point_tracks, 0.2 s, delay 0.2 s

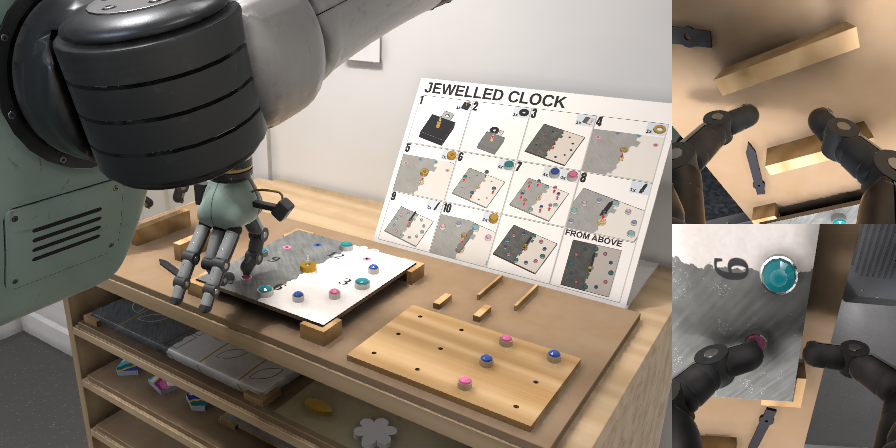R -136 74 948, 1 93 37, -46 34 -82, 24, tips 0 -23 133, 23 102 130, 0 19 131, -23 101 130. L -293 -48 1158, 1 93 36, 88 -18 44, 33, tips 0 26 145, 23 -101 131, 0 -25 147, -23 -102 129. Base. Camera 465, -1 -93 -36
0: (230.8, 194.3, 0.903)
1: (245.9, 269.8, 0.966)
2: (227.6, 282.5, 0.930)
3: (0.000, -0.023, 0.133)
4: (0.023, 0.102, 0.130)
5: (0.000, 0.019, 0.131)
6: (-0.023, 0.101, 0.130)
10: (154.1, 125.1, 1.114)
11: (177.2, 192.3, 1.170)
12: (146.1, 197.5, 1.146)
13: (0.000, 0.026, 0.145)
14: (0.023, -0.101, 0.131)
15: (0.000, -0.025, 0.147)
16: (-0.023, -0.102, 0.129)
base: (0.000, 0.000, 0.000)

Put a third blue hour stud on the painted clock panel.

0: (271.0, 193.9, 0.871)
1: (286.6, 273.6, 0.929)
2: (263.3, 284.4, 0.899)
3: (0.000, -0.022, 0.130)
4: (0.023, 0.102, 0.129)
5: (0.000, 0.019, 0.130)
6: (-0.023, 0.102, 0.130)
10: (154.1, 125.0, 1.114)
11: (177.1, 192.2, 1.170)
12: (146.1, 197.4, 1.146)
13: (0.000, 0.027, 0.145)
14: (0.023, -0.104, 0.128)
16: (-0.023, -0.103, 0.129)
